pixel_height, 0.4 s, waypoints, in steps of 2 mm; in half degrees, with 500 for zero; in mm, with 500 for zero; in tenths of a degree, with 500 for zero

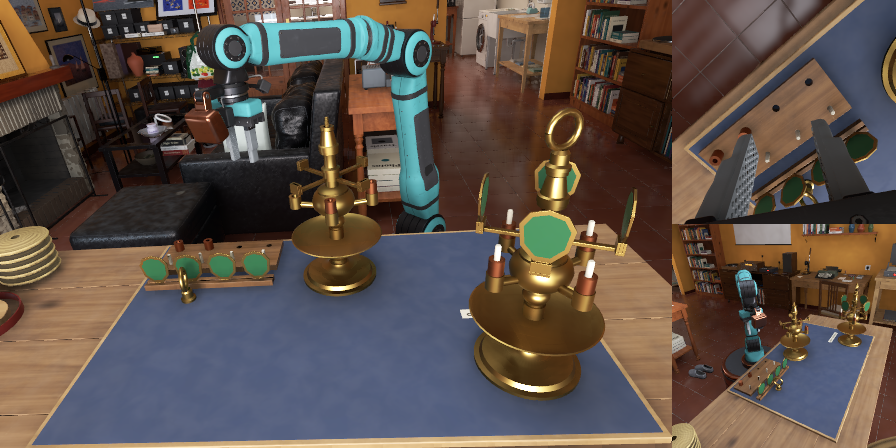R -227 313 932, 1 100 0, 88 -1 -48, 42. Base. Camera 1405, -4 47 88, 100 8 0

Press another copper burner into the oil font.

R205227465501546501500 B500500500
